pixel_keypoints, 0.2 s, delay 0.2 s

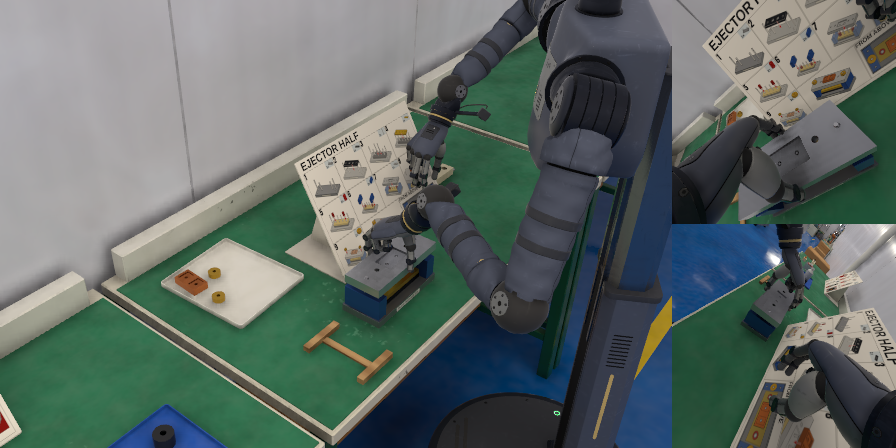R 226 -109 1877, 0 83 56, -63 43 -64, 39, tips 15 20 124, 24 74 126, 6 74 125, -10 40 66, -22 39 60. L 122 75 1681, 0 82 57, 79 35 -51, 84, tips 15 1 125, 24 -97 125, 7 -98 126, -10 -43 56, -22 -42 51. Base. Camera 1115, 0 -82 -57

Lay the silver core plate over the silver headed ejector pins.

R594367500596426499585438501t500500500i500500500r500500500l500500500 L557486502571564504538542500t502458496i499522502m500520499r500500500l501501501 B500500500
